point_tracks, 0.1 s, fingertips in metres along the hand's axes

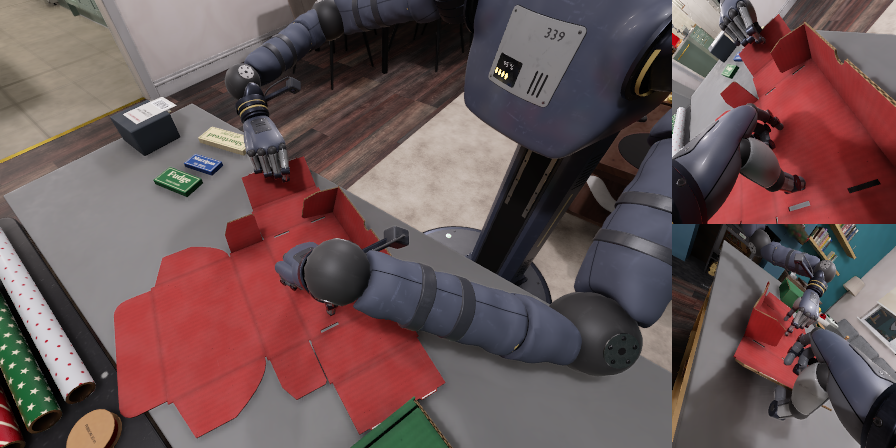R -111 -92 716, 17 86 49, 34 41 -84, 20, tips 16 18 107, 18 64 108, 6 43 74, -10 40 66, -21 39 59. L -33 110 583, 3 66 75, 52 63 -58, 53, tips 15 0 125, 15 -94 125, 6 -43 75, -10 -40 66, -21 -39 60. Base. Camera 526, -5 -66 -75
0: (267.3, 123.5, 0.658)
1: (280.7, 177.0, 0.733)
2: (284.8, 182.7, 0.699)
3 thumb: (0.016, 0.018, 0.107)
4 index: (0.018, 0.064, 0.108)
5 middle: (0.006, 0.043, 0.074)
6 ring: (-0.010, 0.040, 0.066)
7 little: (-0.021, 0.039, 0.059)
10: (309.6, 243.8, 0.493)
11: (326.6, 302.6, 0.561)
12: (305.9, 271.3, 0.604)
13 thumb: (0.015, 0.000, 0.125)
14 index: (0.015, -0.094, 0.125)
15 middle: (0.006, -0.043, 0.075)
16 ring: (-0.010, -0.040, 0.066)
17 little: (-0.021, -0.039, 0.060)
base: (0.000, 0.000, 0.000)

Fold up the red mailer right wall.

0: (265.9, 126.1, 0.660)
1: (279.7, 179.3, 0.735)
2: (283.5, 184.7, 0.703)
3 thumb: (0.016, 0.019, 0.107)
4 index: (0.018, 0.059, 0.108)
5 middle: (0.006, 0.044, 0.074)
10: (311.5, 255.0, 0.509)
11: (326.8, 307.0, 0.582)
12: (310.5, 282.2, 0.616)
13 thumb: (0.019, -0.013, 0.125)
14 index: (0.016, -0.086, 0.126)
15 middle: (0.006, -0.044, 0.075)
